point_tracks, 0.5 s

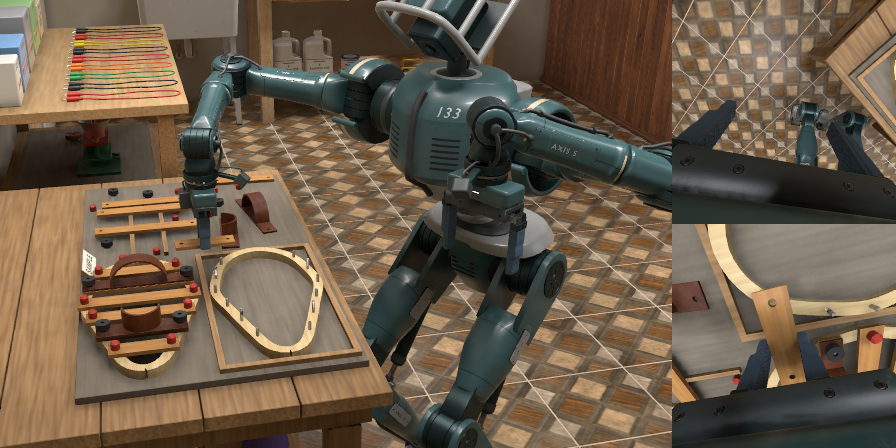R -272 32 1800, -1 91 41, 26 39 -88, 33. L 220 44 1333, -1 91 41, -69 -30 66, 110. Base. Camera 855, 0 -91 -41
0: (200.1, 184.1, 1.751)
1: (201.5, 233.1, 1.823)
2: (204.7, 243.6, 1.777)
10: (484.8, 178.2, 1.284)
11: (445.8, 238.4, 1.376)
12: (513.9, 265.6, 1.290)
base: (0.000, 0.000, 0.000)

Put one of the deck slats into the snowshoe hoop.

0: (234.3, 208.0, 1.640)
1: (236.3, 263.0, 1.697)
2: (237.9, 267.5, 1.679)
10: (485.0, 177.7, 1.284)
11: (445.8, 237.9, 1.376)
12: (513.9, 265.2, 1.290)
